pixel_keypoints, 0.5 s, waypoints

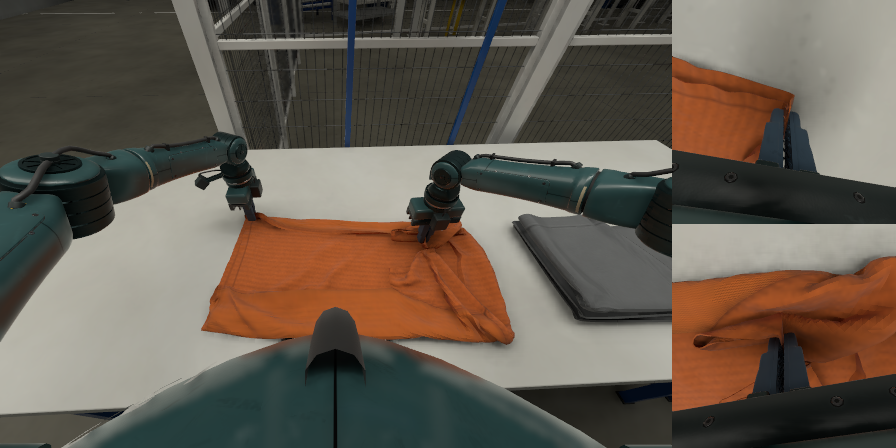R 223 33 661, -1 66 75, 99 -7 7, 3. L -233 -25 719, -1 67 75, -3 -74 67, 4. Base. Head 0 48. Camera 1342, 0 -67 -74

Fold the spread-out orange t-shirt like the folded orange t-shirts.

R602459480585512483590511482 L403429489415479486414485494 B500500500 E496500
